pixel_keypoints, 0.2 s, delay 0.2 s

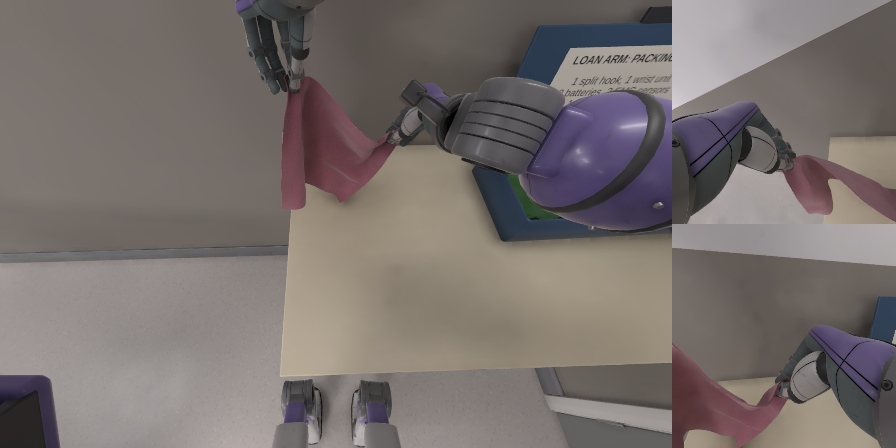R 98 -157 436, -43 14 89, 39 -86 32, 0, tips 12 38 125, 18 49 125, 3 47 124, -13 47 122. L -59 -197 342, -3 44 90, 61 72 -34, 0, tips 14 -41 125, 23 -49 125, 5 -50 126, -13 -47 122. Base. Head 0 60. Camera 1285, 0 -50 -87

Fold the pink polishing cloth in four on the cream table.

R610277441557365465559351464t505520493i502488495m501496498r500501500 L428137526450305524445291524t503478492i497512495m500507497r500499500 B500500500
